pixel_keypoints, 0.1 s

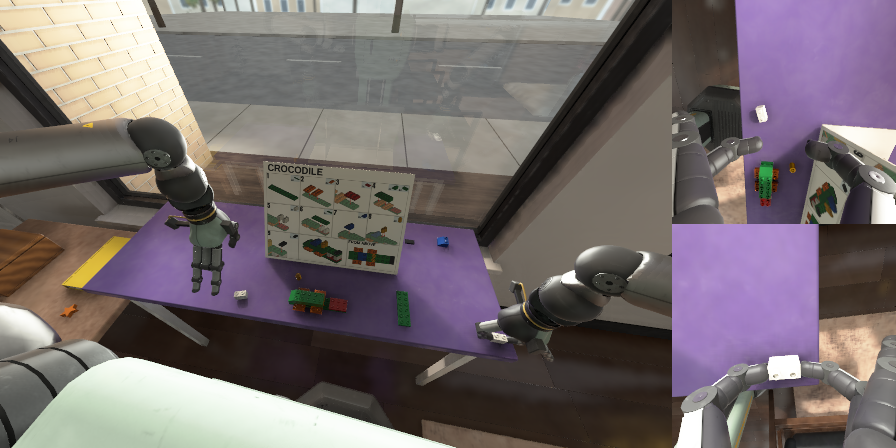R 401 286 557, -1 68 73, 98 14 -12, 28, tips 0 -23 129, 23 102 129, 0 23 131, -23 102 129. L -278 82 576, -1 68 73, 15 -72 67, 43, tips 0 31 129, 23 -100 132, 0 -30 131, -23 -99 132. Base. Camera 611, 0 -68 -73

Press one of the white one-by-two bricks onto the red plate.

R689644500651668499667673501t500499499i500499501m500497498r500500500 L373498500398529505385563496t500500500i500496497m500500500r500496496 B500500500
